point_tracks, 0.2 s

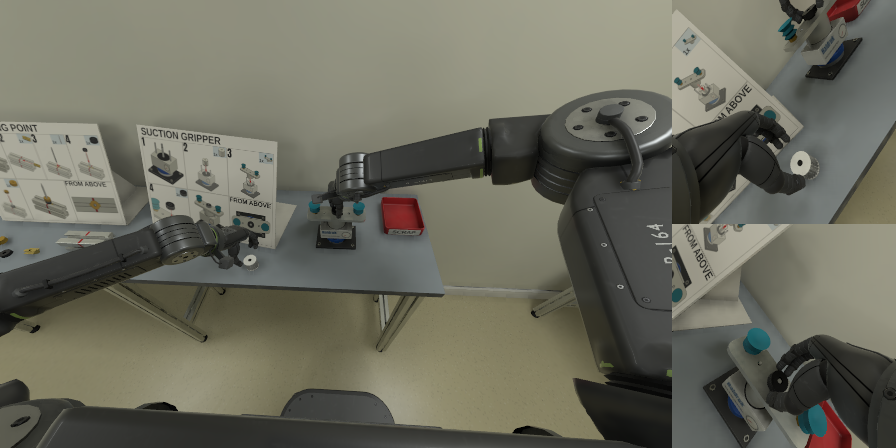R 2 -40 603, 0 66 75, -25 -73 64, 30, tips 13 18 104, 20 62 105, 5 61 105, -7 34 49, -18 33 44. L -234 77 585, 0 65 76, -34 71 -62, 45, tips 13 -10 105, 20 -68 105, 5 -68 106, -8 -34 56, -18 -33 50. Base. Head 3 49. Camera 554, 0 -66 -75
0: (336.0, 171.0, 0.513)
1: (338.2, 214.8, 0.587)
2: (333.4, 201.9, 0.619)
3: (0.013, 0.018, 0.104)
4: (0.020, 0.062, 0.105)
5: (0.005, 0.061, 0.105)
6: (-0.007, 0.034, 0.049)
7: (-0.018, 0.033, 0.044)
10: (229.0, 222.5, 0.495)
11: (237.8, 262.9, 0.565)
12: (252.4, 243.1, 0.605)
13: (0.013, -0.010, 0.105)
14: (0.020, -0.068, 0.105)
15: (0.005, -0.068, 0.106)
16: (-0.008, -0.034, 0.056)
17: (-0.018, -0.033, 0.050)
base: (0.000, 0.000, 0.000)
head: (0.050, 0.850)

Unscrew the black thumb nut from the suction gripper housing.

0: (336.1, 171.0, 0.513)
1: (338.7, 215.9, 0.585)
2: (333.1, 200.9, 0.622)
3: (0.013, 0.015, 0.104)
4: (0.020, 0.064, 0.105)
5: (0.005, 0.066, 0.105)
6: (-0.008, 0.033, 0.052)
7: (-0.018, 0.032, 0.048)
10: (229.1, 222.5, 0.495)
11: (237.8, 262.9, 0.565)
12: (252.4, 243.0, 0.606)
13: (0.012, -0.010, 0.105)
15: (0.005, -0.067, 0.106)
16: (-0.009, -0.034, 0.055)
17: (-0.018, -0.033, 0.049)
head: (0.051, 0.850)
